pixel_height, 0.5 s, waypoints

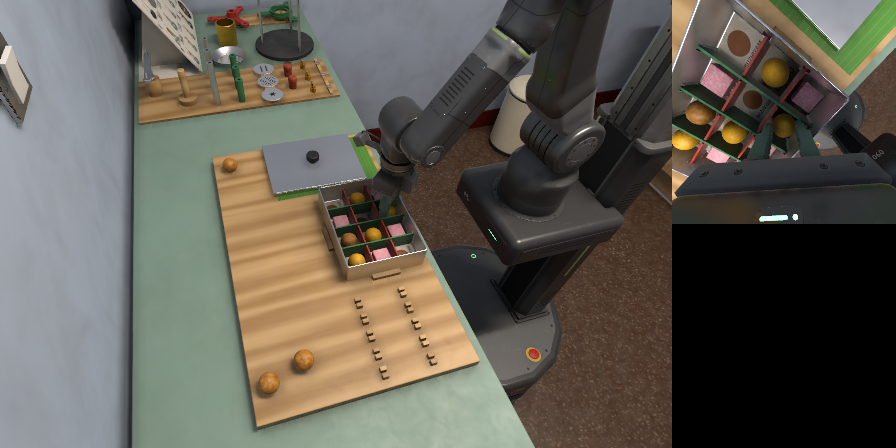R 138 690 626, 0 100 0, 52 0 85, 32. Base. Camera 749, 2 77 64, 100 -3 0

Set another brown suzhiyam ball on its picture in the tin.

R385198112500499500500 B500500500
